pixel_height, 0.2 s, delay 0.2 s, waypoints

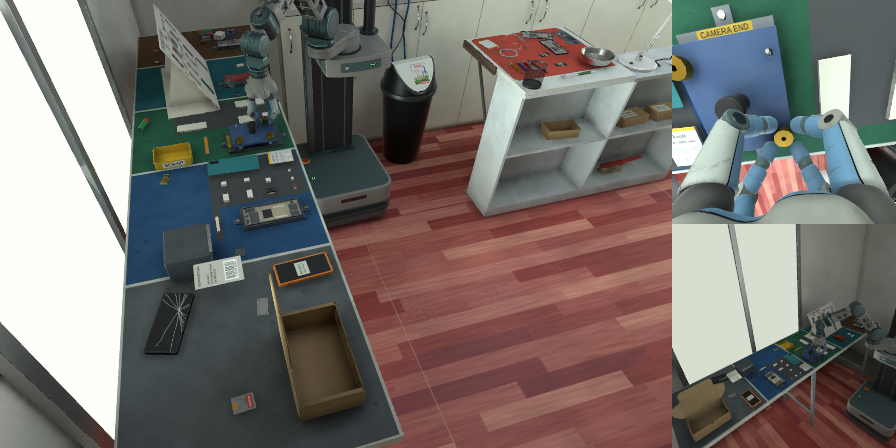R -253 879 1392, 0 100 0, 63 0 78, 31, tips 0 -25 157, 25 0 157, 0 25 157, -26 0 157. Base. Camera 933, 0 71 70, 100 0 0

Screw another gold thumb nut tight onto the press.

R264116054500503500491t500504500i496500500m500495500r504500500 B500500500
